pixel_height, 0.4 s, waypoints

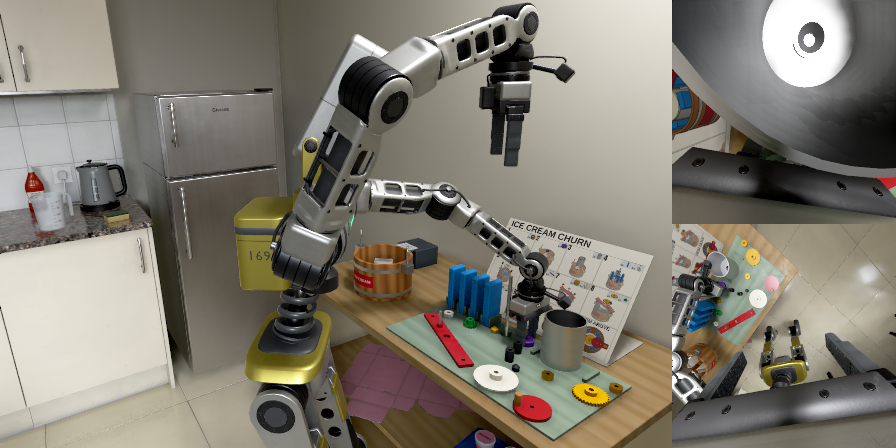R 291 137 825, 0 100 0, -13 0 -99, 110. L 498 686 1117, 0 100 0, -82 0 -57, 39. Base. Camera 712, -1 30 95, 100 2 0

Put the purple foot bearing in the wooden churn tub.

R502152575 L526324063500500500461 B500500500
